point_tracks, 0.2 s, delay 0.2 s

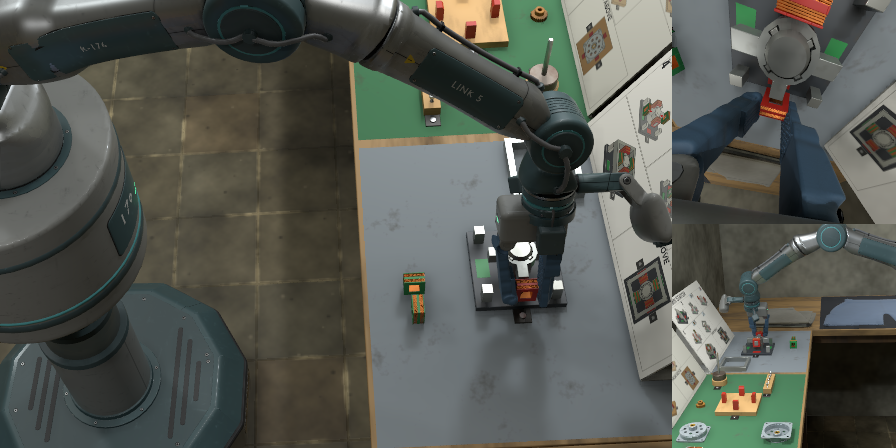R 266 91 1288, 4 80 60, 100 -4 -1, 28. Base. Camera 1184, -4 -55 -83
0: (544.6, 219.0, 1.216)
1: (518.7, 292.8, 1.288)
2: (554.9, 291.2, 1.288)
base: (0.000, 0.000, 0.000)

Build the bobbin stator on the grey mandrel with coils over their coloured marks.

0: (542.7, 216.5, 1.217)
1: (527.7, 290.2, 1.288)
2: (543.5, 289.5, 1.288)
